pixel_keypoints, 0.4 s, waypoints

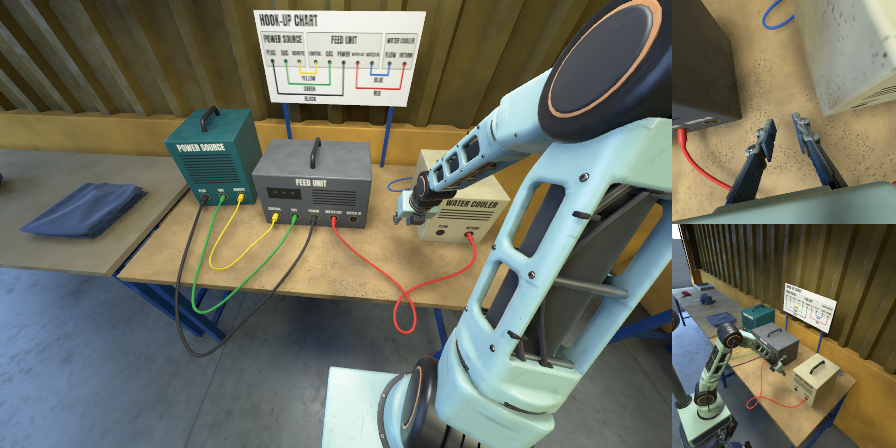R 229 -12 763, 3 26 96, 100 5 -5, 31. Base. Camera 662, 0 -69 -72

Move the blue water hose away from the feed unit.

R567437651552454631566454632
